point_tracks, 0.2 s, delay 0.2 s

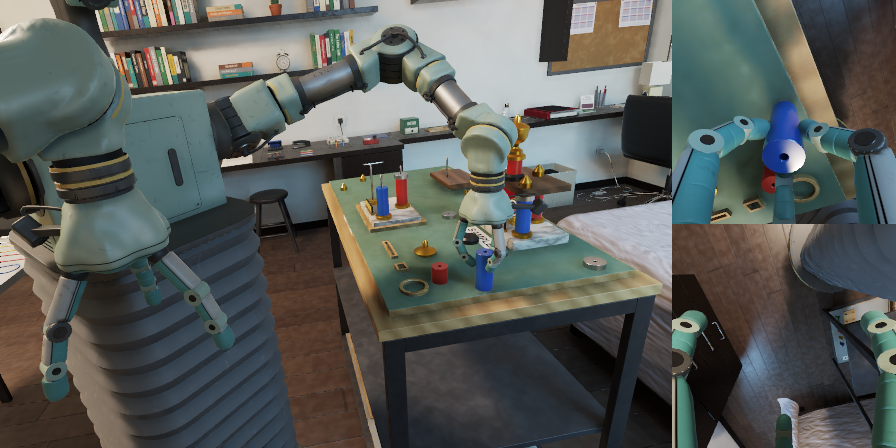R -189 110 399, 10 92 37, 64 -34 69, 142, tips 0 -82 147, 71 41 147, -71 41 147. L 292 72 783, 10 92 37, 20 34 -92, 28, tips 0 23 146, 20 -11 146, -18 -10 146. Base. Camera 463, -10 -92 -37
0: (109.8, 222.4, 0.354)
1: (56.2, 383.0, 0.343)
2: (214.8, 294.8, 0.454)
3: (0.000, -0.082, 0.147)
4: (0.071, 0.041, 0.147)
5: (-0.071, 0.041, 0.147)
10: (485.1, 202.3, 0.739)
11: (489.6, 264.9, 0.761)
12: (476.4, 254.5, 0.805)
13: (0.000, 0.023, 0.146)
14: (0.020, -0.011, 0.146)
15: (-0.018, -0.010, 0.146)
base: (0.000, 0.000, 0.000)

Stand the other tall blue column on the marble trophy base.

0: (109.6, 222.5, 0.354)
1: (56.0, 383.2, 0.342)
2: (214.6, 294.9, 0.454)
10: (481.1, 185.5, 0.740)
11: (483.6, 247.0, 0.769)
12: (474.3, 240.4, 0.800)
13: (0.000, 0.013, 0.142)
14: (0.006, -0.004, 0.140)
15: (-0.005, -0.002, 0.140)
